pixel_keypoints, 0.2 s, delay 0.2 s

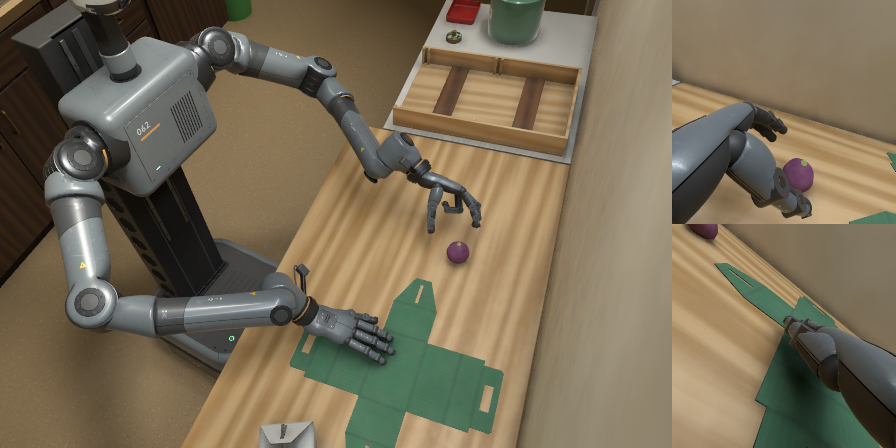R 31 263 1239, 26 63 74, 90 12 -42, 30, tips 57 103 74, 33 143 96, 6 155 98, -22 145 95. L 274 1 1285, 13 99 1, -99 13 2, 88, tips 17 5 123, 28 -99 125, 6 -99 125, -13 -40 67. Base. Camera 1859, -9 -62 -78

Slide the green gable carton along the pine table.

R496601535502639531514644538t500500500i500498503m500492508r500498501 L609424500593504500638495500t500500500i500500500m500500499r500500500 B500500500
